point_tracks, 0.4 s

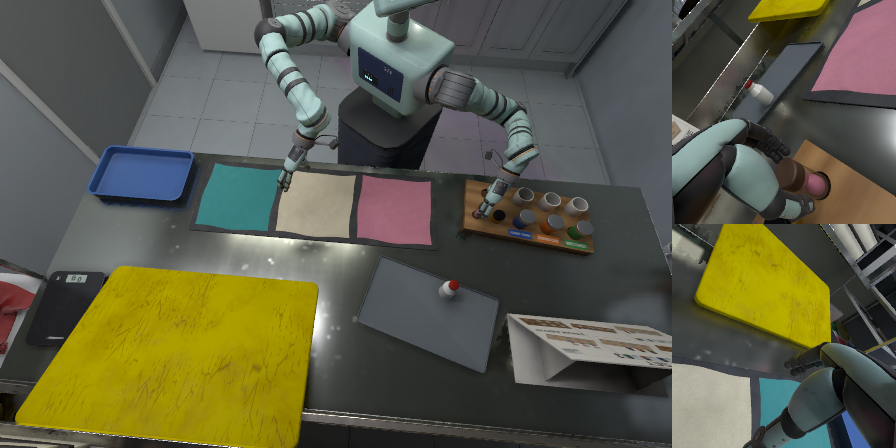R -118 -137 1024, -1 44 90, -68 65 -33, 81, tips 13 -10 103, 18 89 104, 3 90 105. L 483 -56 1121, -1 44 90, 45 -80 40, 48, tips 13 -9 104, 18 -69 105, 3 -70 105. Base. Camera 1055, 1 -44 -90
0: (291.7, 152.1, 0.916)
1: (307.6, 167.0, 1.040)
2: (283.4, 187.6, 1.007)
3: (0.013, -0.010, 0.103)
4: (0.018, 0.089, 0.104)
5: (0.003, 0.090, 0.105)
10: (498.8, 186.3, 1.013)
11: (485.4, 197.8, 1.135)
12: (479.5, 214.0, 1.108)
13: (0.013, -0.009, 0.104)
14: (0.018, -0.069, 0.105)
15: (0.003, -0.070, 0.105)
base: (0.000, 0.000, 0.000)

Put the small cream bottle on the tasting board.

0: (291.7, 152.1, 0.916)
1: (307.6, 167.1, 1.040)
2: (283.5, 187.6, 1.007)
10: (502.5, 181.8, 0.990)
11: (488.5, 194.1, 1.111)
12: (482.5, 210.5, 1.084)
13: (0.012, -0.009, 0.104)
15: (0.003, -0.070, 0.106)
